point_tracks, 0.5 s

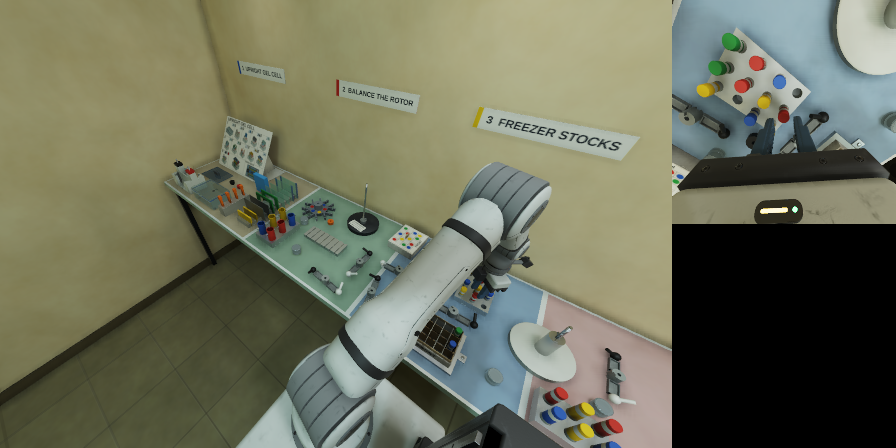R 469 219 824, 0 74 67, 11 66 -74, 27. Base. Camera 1581, 0 -74 -67
0: (492.7, 266.7, 0.744)
1: (473.5, 283.5, 0.842)
2: (481.0, 295.8, 0.807)
base: (0.000, 0.000, 0.000)

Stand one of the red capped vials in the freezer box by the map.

0: (489.9, 270.8, 0.757)
1: (471.4, 286.9, 0.855)
2: (478.7, 299.1, 0.820)
